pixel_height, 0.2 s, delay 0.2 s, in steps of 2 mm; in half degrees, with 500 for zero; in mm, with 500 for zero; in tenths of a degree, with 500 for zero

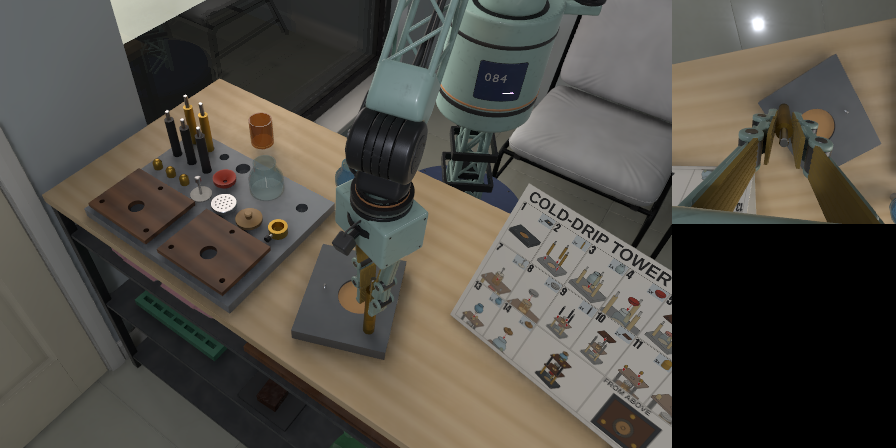R 69 815 569, 0 100 0, -58 0 82, 21. Base. Camera 1774, 1 74 67, 100 -1 0

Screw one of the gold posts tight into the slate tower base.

R371296480500564500479 B500500500
